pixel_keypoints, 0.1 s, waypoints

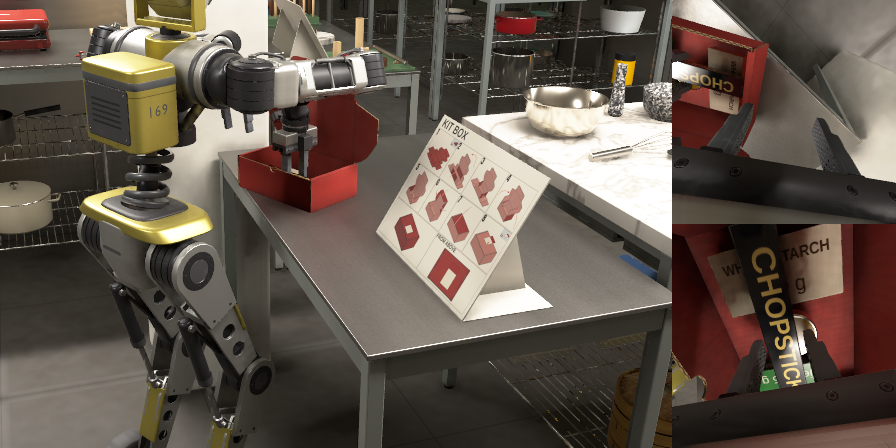R -102 -120 2159, -3 92 39, 67 -27 69, 43. L -249 -251 2218, 10 91 40, -75 -20 63, 67. Base. Camera 1583, 2 -92 -39

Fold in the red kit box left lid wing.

R459358500 L395284500390349501415355499 B500500500
